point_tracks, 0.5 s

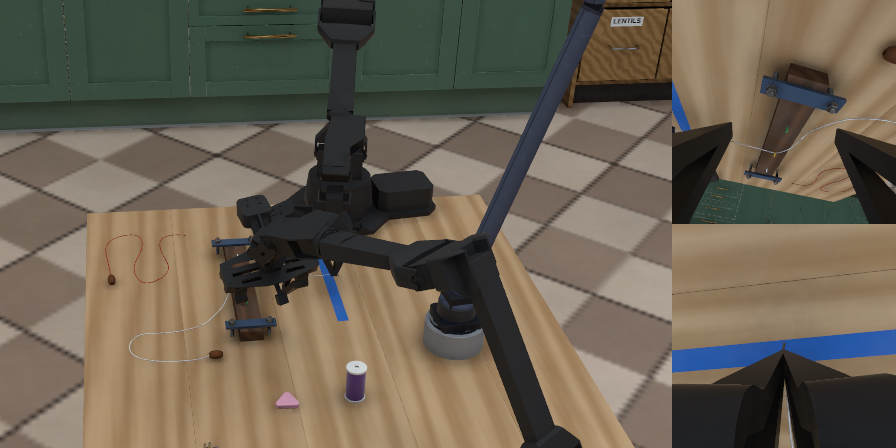R -7 83 1990, -3 84 54, 13 54 -83, 0. L -117 112 1797, -17 47 86, -93 22 -30, 66. Camera 1888, 5 -87 -49
0: (333.3, 212.3, 1.926)
1: (330.4, 266.3, 1.999)
2: (331.8, 272.7, 1.982)
10: (271.0, 259.6, 1.693)
11: (236.6, 299.4, 1.784)
12: (287.4, 286.4, 1.810)

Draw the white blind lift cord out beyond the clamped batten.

0: (345.4, 218.0, 1.936)
1: (341.9, 271.2, 2.010)
2: (343.4, 277.7, 1.993)
10: (271.1, 259.7, 1.693)
11: (236.6, 299.4, 1.784)
12: (287.4, 286.4, 1.810)
